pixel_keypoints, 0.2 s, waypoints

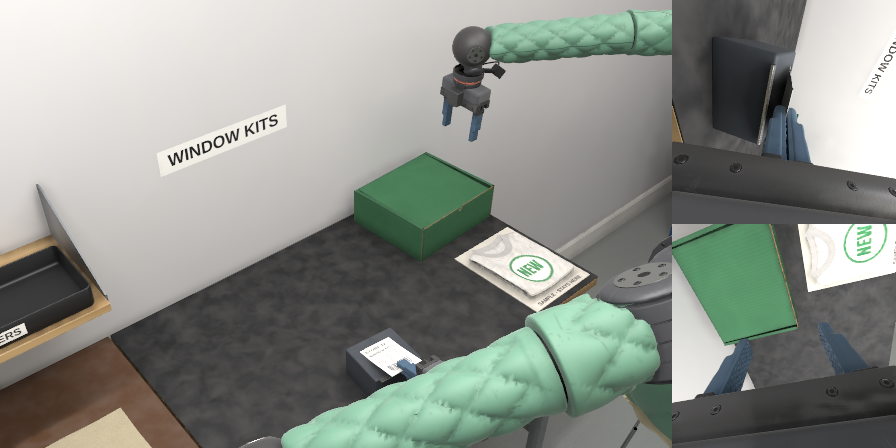R 293 -227 1767, -3 77 64, 64 50 -58, 74. L 138 288 1502, -53 -27 80, -15 -90 -41, 0. Base. Camera 1223, -2 -81 -59

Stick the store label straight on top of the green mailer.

R629288500608343500637368500 L605746498566699498567711498 B500500500
